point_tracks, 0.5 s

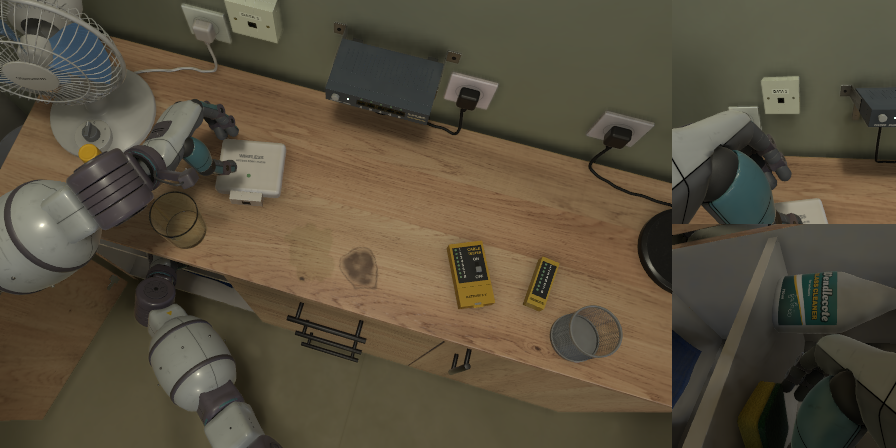R -360 29 1431, 53 -35 77, -73 -65 21, 80, tips 21 8 153, 30 108 154, 6 108 154. L -182 -128 963, 46 15 87, 9 97 -22, 40, tips 21 -28 153, 30 -88 154, 5 -88 155. Camera 1845, 0 -31 -95
0: (152.2, 253.3, 1.338)
1: (203.6, 247.8, 1.420)
2: (176.3, 221.5, 1.441)
3: (0.021, 0.008, 0.153)
4: (0.030, 0.108, 0.154)
5: (0.006, 0.108, 0.154)
10: (174.9, 124.6, 0.858)
11: (226.6, 163.4, 0.956)
12: (224.8, 129.4, 0.969)
13: (0.021, -0.028, 0.153)
14: (0.030, -0.088, 0.154)
15: (0.005, -0.088, 0.155)

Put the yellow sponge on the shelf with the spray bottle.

0: (137.4, 279.8, 1.281)
1: (191.1, 274.3, 1.366)
2: (163.0, 246.2, 1.387)
4: (0.030, 0.109, 0.154)
5: (0.006, 0.109, 0.154)
10: (174.8, 124.7, 0.858)
11: (226.6, 163.5, 0.956)
12: (224.8, 129.5, 0.969)
14: (0.030, -0.088, 0.155)
15: (0.005, -0.089, 0.154)
